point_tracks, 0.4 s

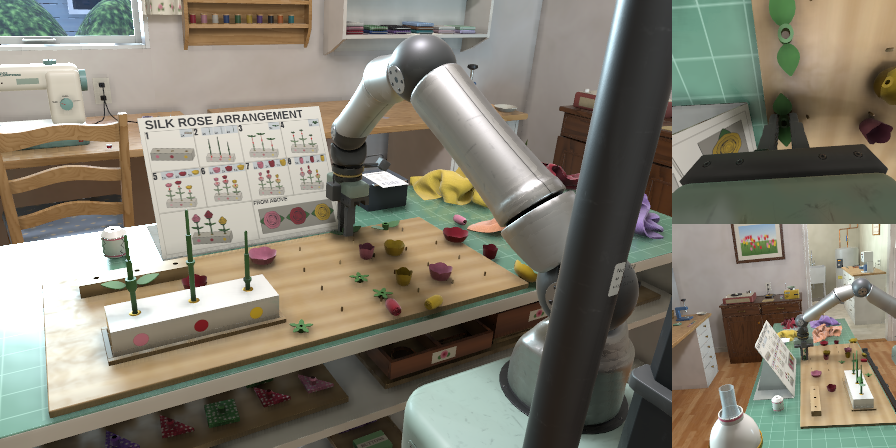R 22 11 1257, -3 92 39, 48 35 -80, 15. Camera 526, 3 -92 -39
0: (346.5, 177.3, 1.211)
1: (340.7, 224.9, 1.271)
2: (348.5, 230.6, 1.243)

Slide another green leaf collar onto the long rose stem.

0: (337.3, 155.9, 1.157)
1: (331.9, 206.9, 1.216)
2: (339.2, 212.0, 1.190)
